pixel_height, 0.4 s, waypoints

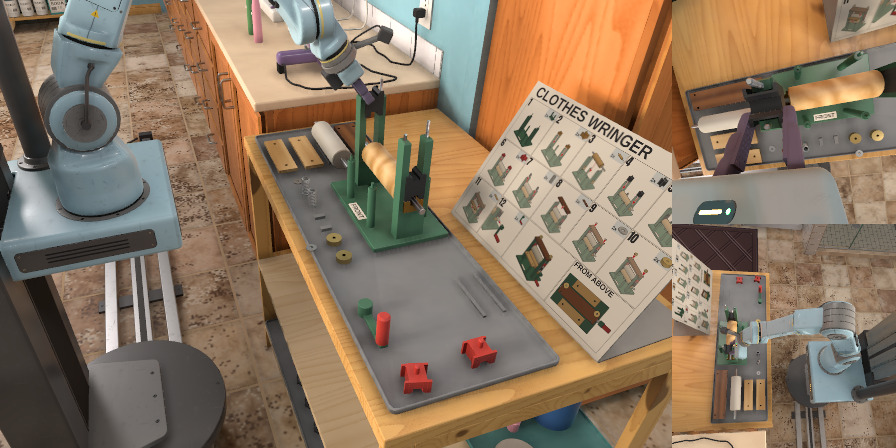R 62 419 1007, 55 82 17, 32 -1 -95, 33. Base. Camera 644, 0 58 81, 100 -1 0

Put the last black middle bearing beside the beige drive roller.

R364117180500500500492 B500500500
